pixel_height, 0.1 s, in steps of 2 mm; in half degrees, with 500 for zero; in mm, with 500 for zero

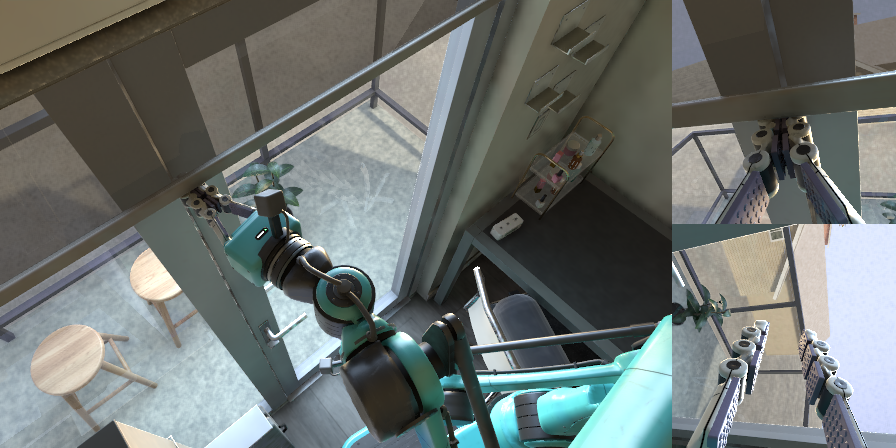R -32 941 378, -50 21 84, 22 -91 36, 32. L -197 485 347, -79 0 62, 62 0 79, 0. Camera 2088, -1 86 51, 100 1 0

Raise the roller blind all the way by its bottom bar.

R325297573 L185183804500500500501
